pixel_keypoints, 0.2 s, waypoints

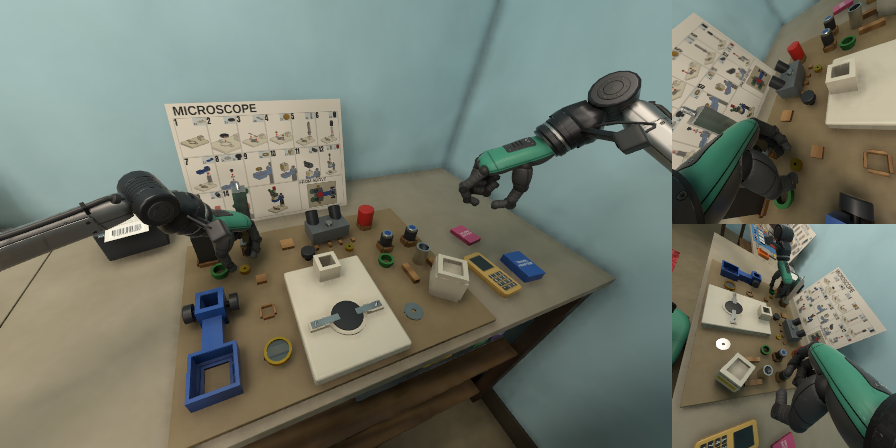R 279 -31 483, -5 79 61, -97 -18 15, 10, tips 18 30 106, 18 65 108, 6 44 74, -10 40 66, -21 39 59. L -194 71 525, -5 79 61, -48 51 -71, 33, tips 15 -23 124, 24 -71 126, 6 -71 126, -10 -40 67, -21 -39 60. Base. Head -14 26. Camera 438, 5 -79 -61

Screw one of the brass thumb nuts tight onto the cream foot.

R674382500651476501637472499t500500501i500499500m500500499r500500500l501500499 L394480504395565499416540507t500500500i500500500m500500500r500500499l500500500 B500500500 E500500
